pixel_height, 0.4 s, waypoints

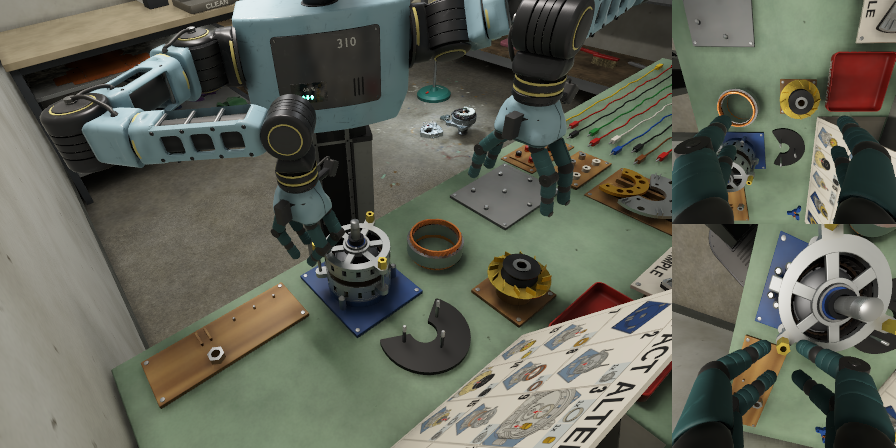R -86 488 512, 0 100 0, 84 0 -54, 25, tips 19 -21 130, 19 20 131, -19 16 130, -19 -16 130. L 233 391 524, 0 100 0, 59 0 -81, 110, tips 19 63 131, 19 -63 131, -19 -63 131, -19 63 132. Base. Camera 611, -6 65 76, 100 9 0

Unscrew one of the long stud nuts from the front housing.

R304240124500628500502t500500501i500501500m500505502r500496501 L516181220501501500501t500501500i500499500m500499500r500501500 B500500500
